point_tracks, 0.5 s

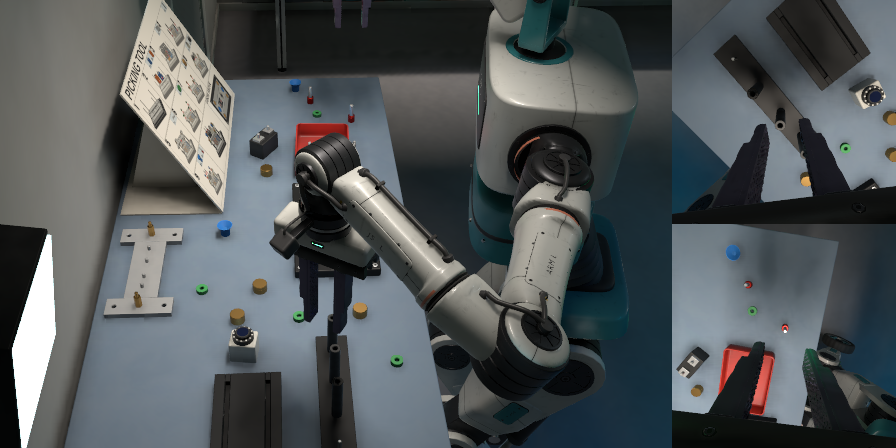R 31 -414 1627, -2 76 65, 100 -3 6, 42. L -15 127 1101, -2 76 65, -89 -31 34, 34. Base. Camera 981, 2 -76 -65
0: (351.9, -38.2, 1.548)
1: (334.8, 19.4, 1.625)
2: (365.4, 18.9, 1.628)
10: (325.3, 250.9, 1.023)
11: (307.3, 308.3, 1.111)
12: (341.8, 322.0, 1.092)
base: (0.000, 0.000, 0.000)

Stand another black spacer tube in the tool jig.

0: (351.9, -38.2, 1.548)
1: (334.9, 19.3, 1.625)
2: (365.5, 18.9, 1.628)
10: (336.6, 304.0, 1.015)
11: (315.1, 358.5, 1.101)
12: (354.9, 370.6, 1.086)
